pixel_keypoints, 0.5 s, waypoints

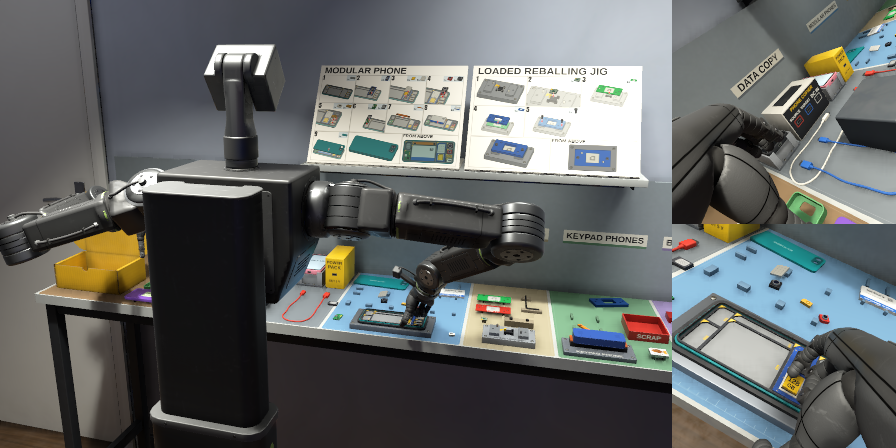R 168 240 1502, -39 89 23, 23 -15 96, 38, tips 13 4 97, 13 74 97, 6 37 62, -8 33 56, -18 33 50. L -487 60 1661, 33 89 30, -72 45 -54, 81, tips 13 10 103, 18 -89 104, 3 -89 105, -11 -90 102, -24 -88 86. Base. Camera 667, 0 -96 -26

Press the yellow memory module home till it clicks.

R587584500566653497569640502t500500500i499500499m500500500l500500500 L304472500306544500338518500 B500500500
